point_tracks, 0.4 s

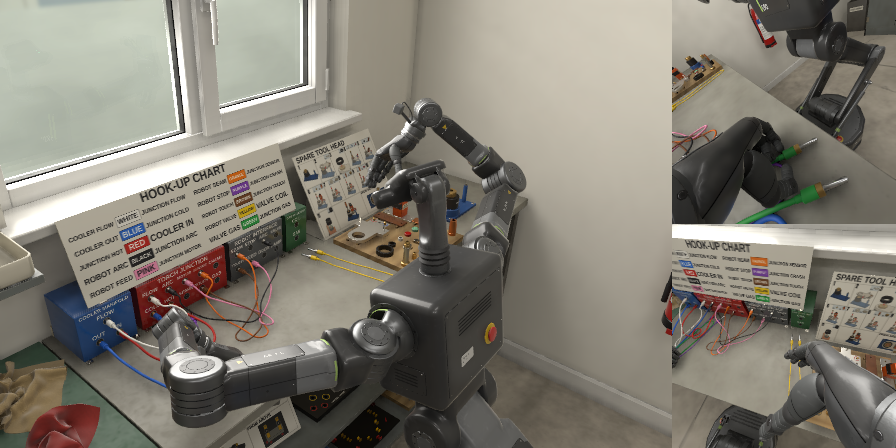R 134 -119 1596, -16 97 -16, -71 0 70, 96, tips 15 -12 123, 21 106 124, 4 106 125, -13 107 122, -28 104 102. L -235 392 1335, 9 95 28, -86 22 -46, 10, tips 19 -30 106, 18 -65 108, 7 -44 74, -10 -40 66, -22 -39 60. Base. Camera 974, 2 -88 -47
0: (389.6, 139.2, 1.615)
1: (399.6, 179.3, 1.555)
2: (367.5, 181.3, 1.637)
3: (0.015, -0.012, 0.123)
4: (0.021, 0.106, 0.124)
5: (0.004, 0.106, 0.125)
6: (-0.013, 0.107, 0.122)
7: (-0.028, 0.104, 0.102)
10: (226.3, 345.5, 1.300)
11: (227.8, 393.9, 1.328)
12: (239.8, 389.3, 1.341)
13: (0.019, -0.030, 0.106)
14: (0.018, -0.065, 0.108)
15: (0.007, -0.044, 0.074)
16: (-0.010, -0.040, 0.066)
17: (-0.022, -0.039, 0.060)
base: (0.000, 0.000, 0.000)

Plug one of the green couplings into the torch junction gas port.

0: (389.1, 139.2, 1.616)
1: (399.2, 179.3, 1.556)
2: (367.2, 181.3, 1.638)
10: (226.4, 343.5, 1.302)
11: (229.8, 391.2, 1.332)
12: (238.3, 388.0, 1.341)
13: (0.018, -0.035, 0.107)
14: (0.019, -0.056, 0.108)
17: (-0.021, -0.039, 0.060)
